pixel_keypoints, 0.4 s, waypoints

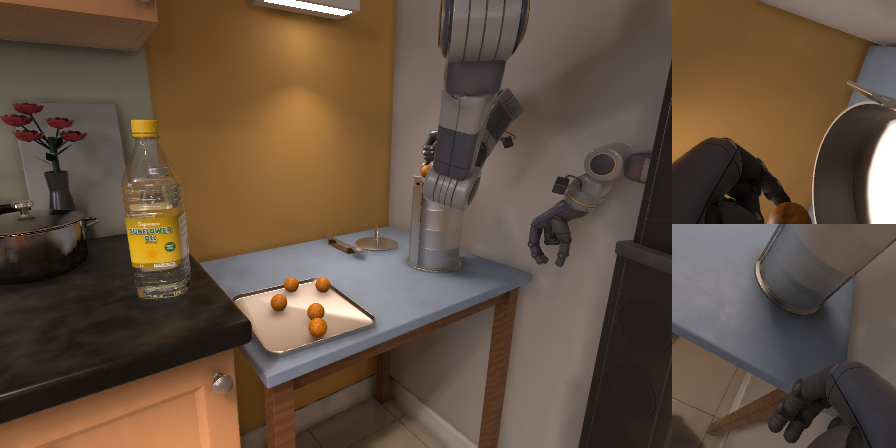R 479 78 848, 8 99 11, -41 -7 91, 25, tips 15 26 124, 23 67 125, 6 67 125, -10 40 66, -21 39 59. L 253 -145 1033, -57 81 15, 31 38 -87, 18, tips 15 -24 125, 15 -70 125, 6 -45 67, -10 -42 59, -22 -40 53. Base. Camera 403, 0 -97 -26

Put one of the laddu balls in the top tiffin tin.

R711471499719553503704548496t500500500i500501501m500500500r500500499l500500500 L617374504593431511589427498t501495499i501505499m500500500r500500500l500500501 B500500500
